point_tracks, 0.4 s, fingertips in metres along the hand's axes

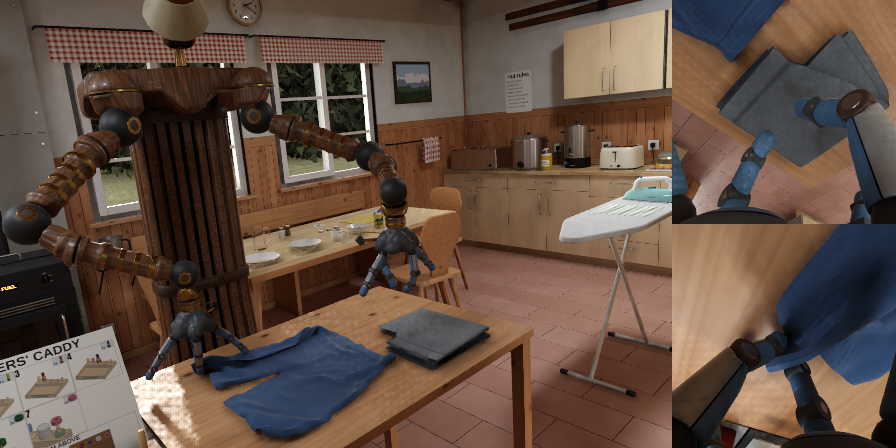R -402 419 1435, 10 98 20, 39 14 -91, 0, tips 0 -9 182, 138 0 164, 0 10 184, -138 0 164. L 192 182 1462, 9 98 19, -62 -9 78, 36, tips 0 28 179, 146 0 157, 0 -28 179, -146 0 158. Base. Camera 1481, -10 -98 -20
0: (192.4, 327.2, 1.411)
1: (198.2, 363.8, 1.444)
2: (199.1, 366.6, 1.426)
3 thumb: (0.000, -0.009, 0.182)
4 index: (0.138, 0.000, 0.164)
5 middle: (0.000, 0.010, 0.184)
6 ring: (-0.138, 0.000, 0.164)
10: (396.3, 244.9, 1.439)
11: (392.5, 281.8, 1.484)
12: (405.9, 285.3, 1.440)
13 thumb: (0.000, 0.028, 0.179)
14 index: (0.146, 0.000, 0.157)
15 middle: (0.000, -0.028, 0.179)
16 ring: (-0.146, 0.000, 0.158)
base: (0.000, 0.000, 0.000)

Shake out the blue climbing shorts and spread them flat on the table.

0: (191.1, 324.3, 1.411)
1: (197.0, 361.0, 1.443)
2: (197.8, 363.8, 1.425)
3 thumb: (0.000, 0.031, 0.153)
4 index: (0.125, 0.000, 0.173)
5 middle: (0.000, -0.047, 0.138)
6 ring: (-0.126, 0.000, 0.172)
10: (396.3, 244.9, 1.439)
11: (392.5, 281.8, 1.484)
12: (405.9, 285.4, 1.440)
